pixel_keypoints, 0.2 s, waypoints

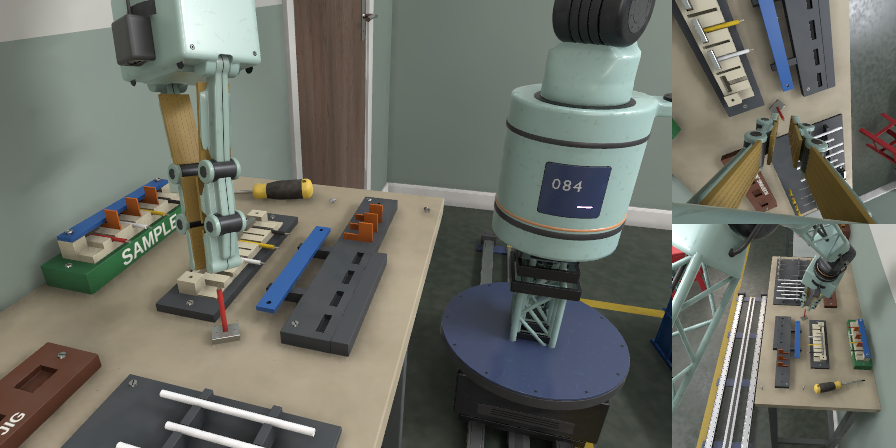R -121 21 470, 9 98 15, 73 4 -69, 18. Base. Camera 336, -2 -89 -46

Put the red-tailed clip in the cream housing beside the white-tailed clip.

R362346535363528504390525515 B500500500
